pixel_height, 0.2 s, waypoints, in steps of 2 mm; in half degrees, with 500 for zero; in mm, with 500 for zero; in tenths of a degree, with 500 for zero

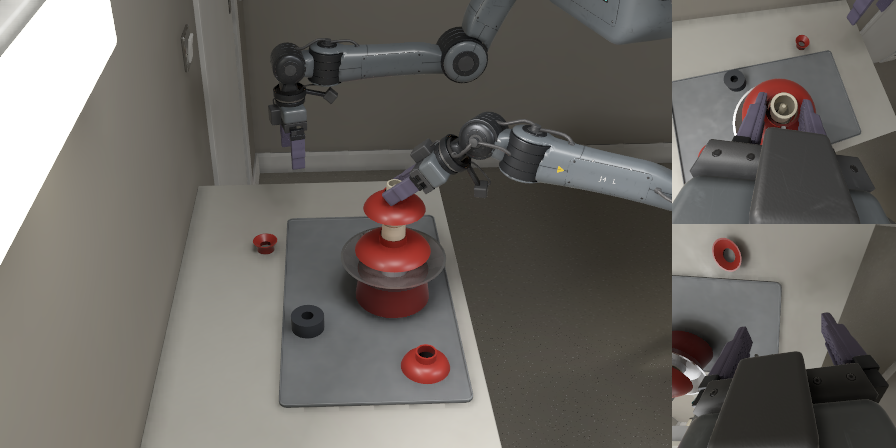R -109 877 1568, 0 100 0, -27 0 96, 94. L 99 797 1278, -68 68 28, 39 1 92, 44. Base. Camera 1918, -1 56 83, 100 2 0

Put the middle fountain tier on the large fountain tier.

R292151521 L395196552500500500490 B500500500
